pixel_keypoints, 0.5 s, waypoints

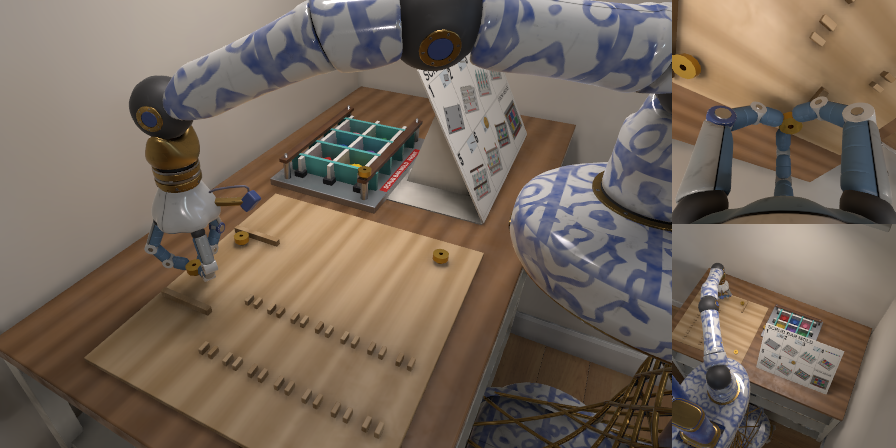R -205 65 719, 1 81 58, -45 52 -73, 17, tips 0 -10 131, 17 9 132, -18 10 132. Base. Camera 522, -2 -81 -59

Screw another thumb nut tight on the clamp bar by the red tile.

R380368576393467560387477574t500503498i491498496m510496494 B500500500
